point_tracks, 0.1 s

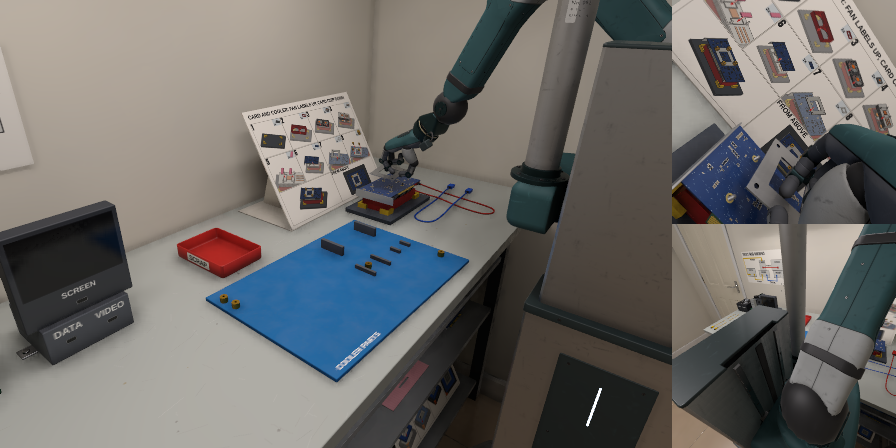R 159 -126 1156, 1 81 59, -79 -35 50, 5, tips 18 32 107, 18 59 108, 7 45 63. Base. Camera 478, 2 -90 -43
0: (399.1, 132.0, 1.086)
1: (399.9, 176.1, 1.150)
2: (391.7, 173.3, 1.162)
3: (0.018, 0.032, 0.107)
4: (0.018, 0.059, 0.108)
5: (0.007, 0.045, 0.063)
base: (0.000, 0.000, 0.000)

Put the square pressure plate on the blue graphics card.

0: (397.5, 133.5, 1.091)
1: (399.0, 177.7, 1.153)
2: (392.5, 175.7, 1.163)
3: (0.017, 0.034, 0.105)
4: (0.019, 0.053, 0.105)
